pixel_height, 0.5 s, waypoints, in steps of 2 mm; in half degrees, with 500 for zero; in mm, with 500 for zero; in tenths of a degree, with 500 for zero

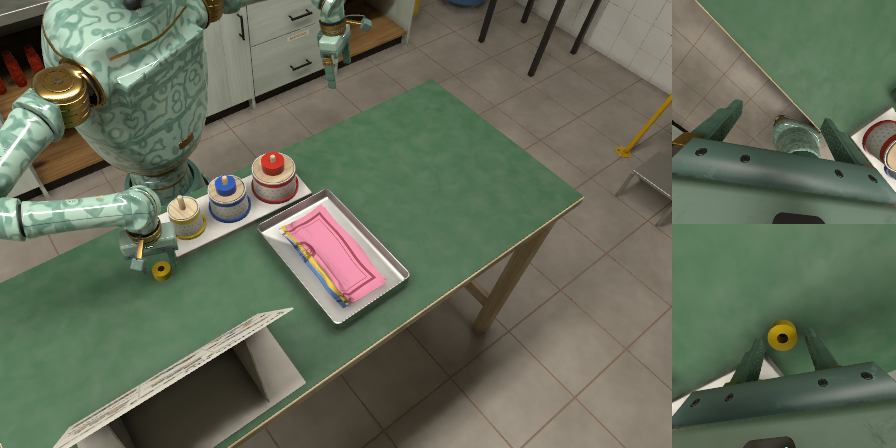R -357 1028 648, -1 100 0, -96 -1 -29, 56. L 53 889 1203, 17 98 -6, -34 0 -94, 110. Base. Camera 1905, 4 80 60, 100 -5 0

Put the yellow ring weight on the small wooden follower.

R161269428500500500501 L339070508 B500500500
